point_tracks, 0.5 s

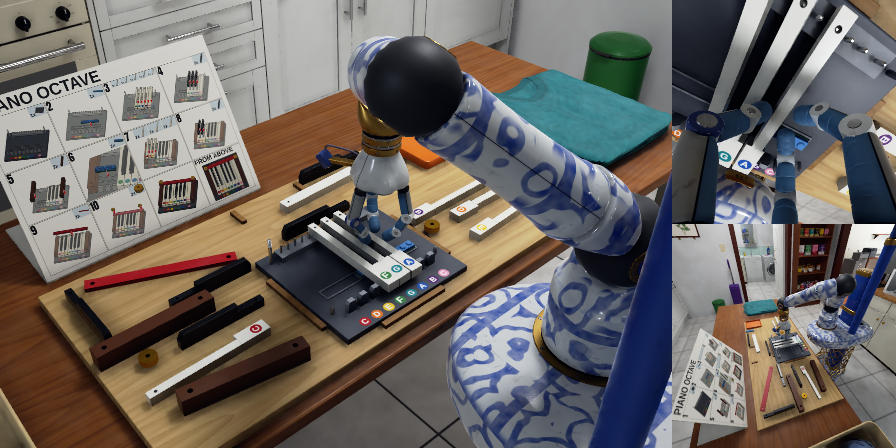R 65 12 1162, -2 84 55, 77 -34 55, 21, tips 0 -21 147, 14 10 145, -14 10 145. Base. Camera 765, -2 -81 -59
0: (379.2, 164.5, 1.097)
1: (365.8, 235.0, 1.151)
2: (384.7, 226.1, 1.174)
3: (0.000, -0.021, 0.147)
4: (0.014, 0.010, 0.145)
5: (-0.014, 0.010, 0.145)
base: (0.000, 0.000, 0.000)

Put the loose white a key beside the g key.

0: (388.0, 150.6, 1.100)
1: (375.5, 222.7, 1.152)
2: (392.2, 211.5, 1.180)
3: (0.000, -0.024, 0.148)
4: (0.015, 0.011, 0.146)
5: (-0.015, 0.011, 0.146)
